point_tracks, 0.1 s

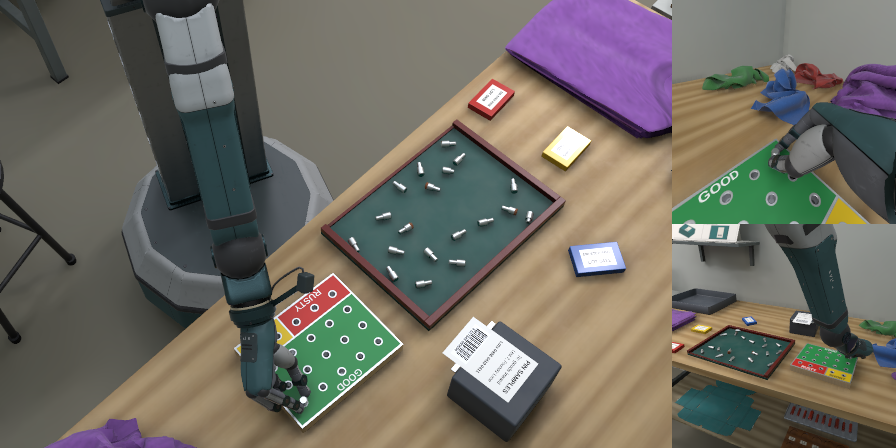R -55 255 1138, 54 63 56, -39 78 -50, 3, tips 15 32 125, 16 56 127, 6 44 66. Camera 1133, -1 -54 -84
0: (247.2, 354.7, 1.071)
1: (300.6, 391.8, 1.143)
2: (294.0, 406.1, 1.132)
3: (0.015, 0.032, 0.125)
4: (0.016, 0.056, 0.127)
5: (0.006, 0.044, 0.066)

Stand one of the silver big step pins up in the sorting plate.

0: (247.4, 354.9, 1.071)
1: (302.5, 388.2, 1.147)
2: (292.3, 410.2, 1.130)
3: (0.015, 0.025, 0.125)
4: (0.015, 0.069, 0.126)
5: (0.006, 0.044, 0.069)
